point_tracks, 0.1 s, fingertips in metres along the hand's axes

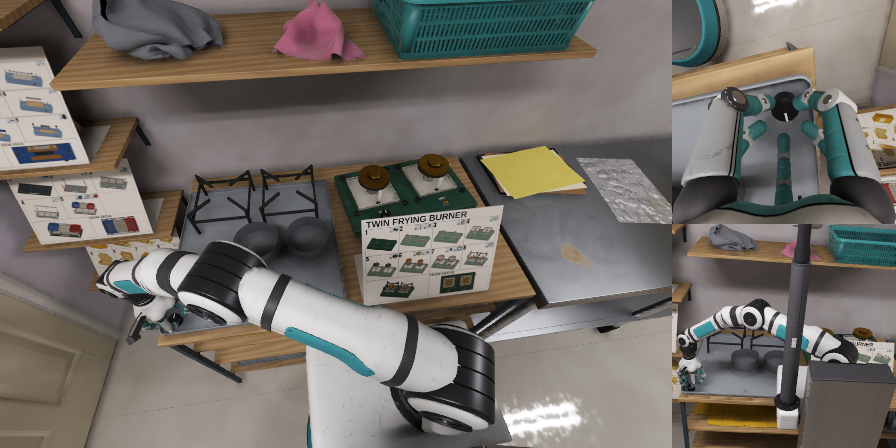R -491 273 850, 0 59 81, -52 -69 50, 46, tips 0 -31 147, 29 -10 147, 18 25 146, -19 25 147, -30 -10 146. Base. Camera 895, 0 -59 -81
0: (150.0, 299.3, 0.754)
1: (173.6, 324.0, 0.834)
2: (168.4, 305.1, 0.867)
3 thumb: (0.000, -0.031, 0.147)
4 index: (0.029, -0.010, 0.147)
5 middle: (0.018, 0.025, 0.146)
6 ring: (-0.019, 0.025, 0.147)
7 little: (-0.030, -0.010, 0.146)
base: (0.000, 0.000, 0.000)

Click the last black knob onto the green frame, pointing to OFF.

0: (152.9, 302.2, 0.765)
1: (175.8, 326.2, 0.845)
2: (170.6, 307.6, 0.878)
3 thumb: (0.000, -0.031, 0.146)
4 index: (0.030, -0.010, 0.147)
